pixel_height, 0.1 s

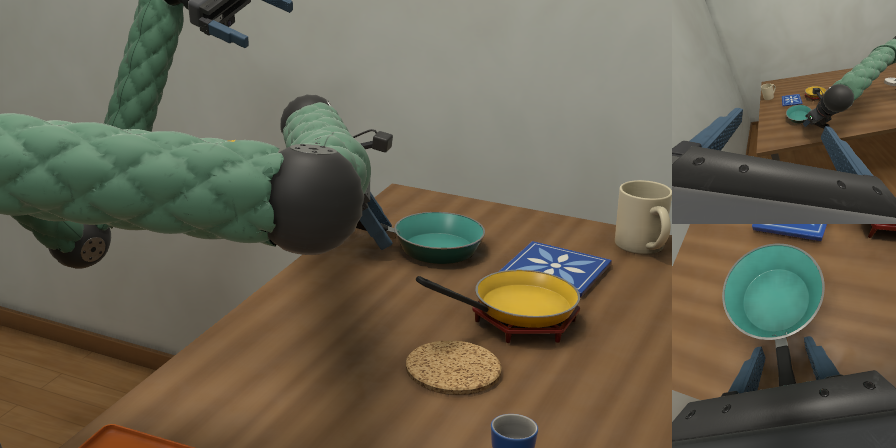R 76 700 1569, 54 84 -2, -3 0 -100, 56. L -119 431 1828, 81 23 -53, -58 32 -75, 110. Camera 729, 0 40 92, 100 0 0

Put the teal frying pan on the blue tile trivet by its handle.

R382231030500500500460 L263021298500500500500
